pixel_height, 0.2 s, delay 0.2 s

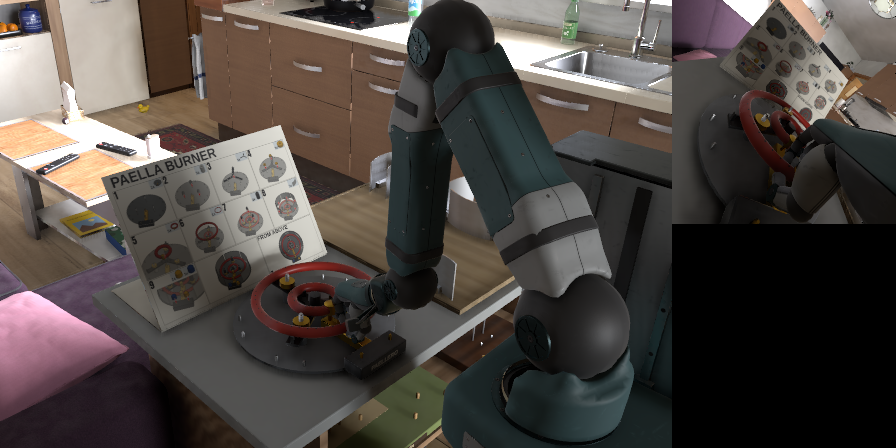R 26 704 949, -11 98 18, -46 -21 86, 4, tips 19 32 108, 19 57 106, 6 46 63. Base. Camera 751, 0 46 89, 100 -1 0

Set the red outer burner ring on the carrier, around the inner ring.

R347332040500501500496t503523485i503484491m500500500 B500500500
